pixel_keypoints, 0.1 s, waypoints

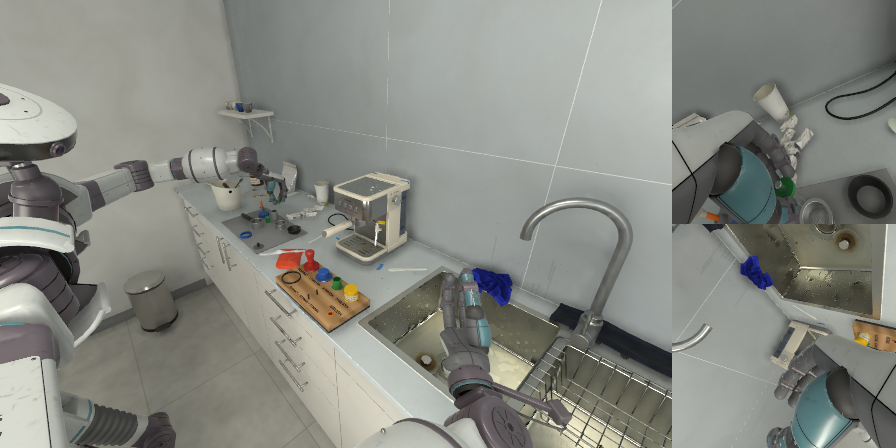R 239 110 577, 6 -95 31, 7 31 95, 36, tips 21 30 153, 34 86 155, 9 86 155. L -279 -117 1461, 5 89 46, -55 41 -73, 22, tips 22 -38 153, 34 -80 154, 8 -80 154. Base. Camera 696, -5 -89 -45

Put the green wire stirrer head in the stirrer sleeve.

R628687500630581497618588506t500500500m500501500 L444427432445466438450463430t501489497i499505499m500505498 B500500500
